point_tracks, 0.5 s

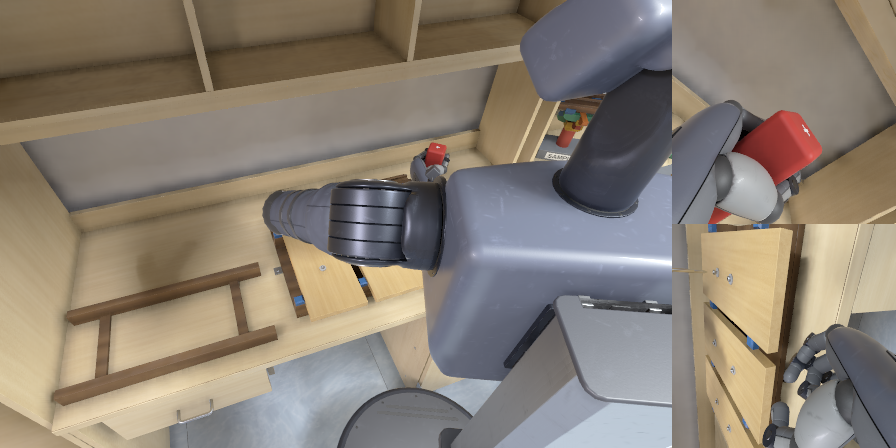R 270 176 897, -91 -38 19, 22 -4 98, 10, tips 18 29 106, 18 65 108, 6 43 74, -10 40 66, -22 39 59. L 281 -175 995, 77 -45 44, 63 57 -52, 0, tips 19 -41 119, 21 -58 123, 4 -54 121, -12 -58 121, -28 -71 109. Base. Camera 1624, 1 -69 -72
0: (500.2, 319.6, 0.875)
1: (450.2, 299.5, 0.882)
2: (449.2, 296.6, 0.912)
3: (0.018, 0.029, 0.106)
4: (0.018, 0.065, 0.108)
5: (0.006, 0.043, 0.074)
6: (-0.010, 0.040, 0.066)
7: (-0.022, 0.039, 0.059)
10: (411.3, 173.9, 0.942)
11: (445.9, 157.6, 0.990)
12: (439.9, 153.9, 1.000)
13: (0.019, -0.041, 0.119)
14: (0.021, -0.058, 0.123)
15: (0.004, -0.054, 0.121)
16: (-0.012, -0.058, 0.121)
17: (-0.028, -0.071, 0.109)
base: (0.000, 0.000, 0.000)

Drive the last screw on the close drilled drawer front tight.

0: (500.1, 319.7, 0.875)
1: (450.1, 299.6, 0.882)
2: (449.1, 296.7, 0.912)
3: (0.017, 0.029, 0.106)
7: (-0.021, 0.039, 0.059)
10: (411.0, 176.1, 0.946)
11: (445.4, 160.0, 0.994)
12: (439.3, 156.2, 1.005)
13: (0.022, -0.064, 0.108)
14: (0.020, -0.044, 0.118)
17: (-0.027, -0.068, 0.109)
